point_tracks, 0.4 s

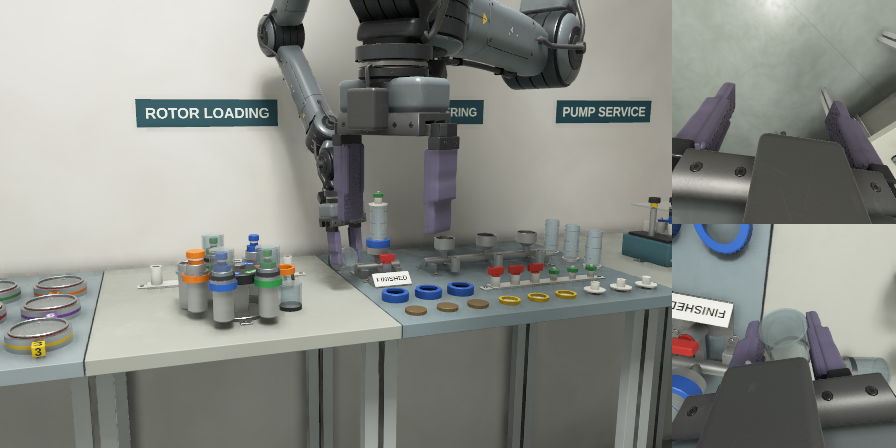R 23 73 1362, 10 99 11, -79 14 -60, 44. L 52 -11 583, 0 98 18, -72 -12 68, 94. Base. Camera 394, 0 -98 -18
0: (340.2, 202.1, 1.349)
1: (356.7, 253.6, 1.381)
2: (334.1, 258.7, 1.343)
10: (392.0, 81.6, 0.562)
11: (346.0, 205.6, 0.622)
12: (441.0, 218.6, 0.545)
base: (0.000, 0.000, 0.000)

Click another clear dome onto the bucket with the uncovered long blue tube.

0: (334.6, 189.6, 1.372)
1: (354.5, 241.2, 1.365)
2: (333.8, 243.2, 1.337)
10: (391.9, 81.6, 0.562)
11: (346.0, 205.7, 0.622)
12: (441.0, 218.6, 0.545)
